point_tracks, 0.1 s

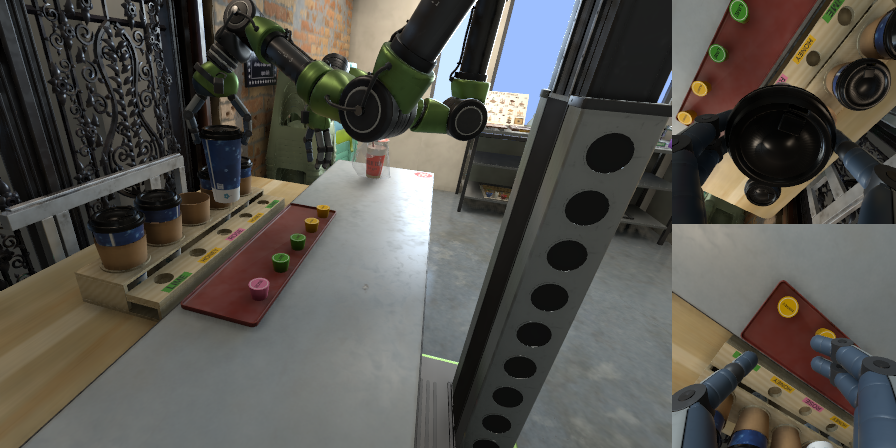R -57 -180 966, -7 90 43, 49 41 -77, 51, tips 0 -35 146, 12 34 147, -12 34 147. L -258 -194 768, -6 90 43, -96 6 -27, 83, tips 0 49 145, 12 -51 146, -12 -50 146. Base. Camera 438, 7 -90 -43
0: (316.6, 114.7, 0.915)
1: (309.2, 155.7, 0.994)
2: (320.4, 162.4, 0.939)
3: (0.000, -0.035, 0.146)
4: (0.012, 0.034, 0.147)
5: (-0.012, 0.034, 0.147)
10: (214.9, 78.2, 0.717)
11: (195.0, 136.1, 0.754)
12: (243.3, 136.4, 0.782)
13: (0.000, 0.049, 0.145)
14: (0.012, -0.051, 0.146)
15: (-0.012, -0.050, 0.146)
base: (0.000, 0.000, 0.000)

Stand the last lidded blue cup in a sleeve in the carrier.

0: (316.7, 114.7, 0.915)
1: (309.2, 155.7, 0.994)
2: (320.5, 162.4, 0.938)
10: (188.5, 72.5, 0.732)
11: (173.6, 129.4, 0.772)
12: (214.9, 130.2, 0.795)
13: (0.000, 0.027, 0.143)
14: (0.012, -0.031, 0.145)
15: (-0.012, -0.031, 0.146)
